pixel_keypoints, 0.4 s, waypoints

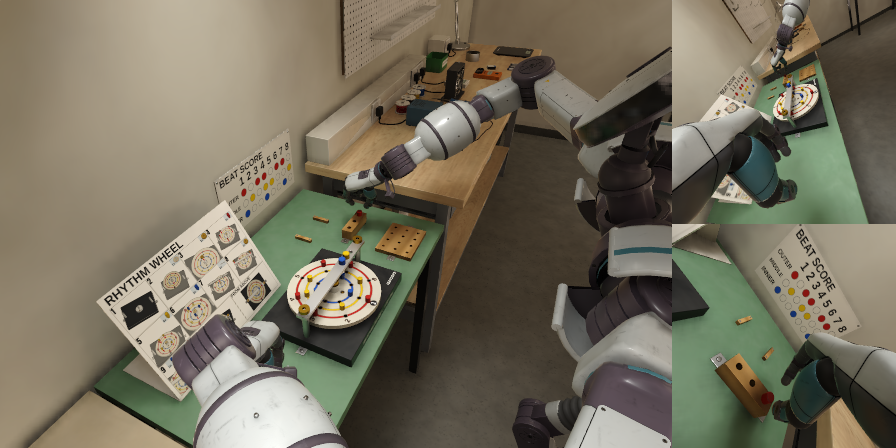R 78 -72 1494, 5 53 84, -96 -22 19, 16, tips 21 32 153, 23 83 155, 9 54 93. L -127 284 814, 3 80 60, -6 60 -80, 40, tips 22 -28 153, 34 -88 155, 9 -89 154. Base. Camera 923, -4 -80 -60

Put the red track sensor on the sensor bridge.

R522446514526478514519476513t500499500i500500500m500500500 L422665502428752498434705503t500500500i500499500m500500500 B500500500
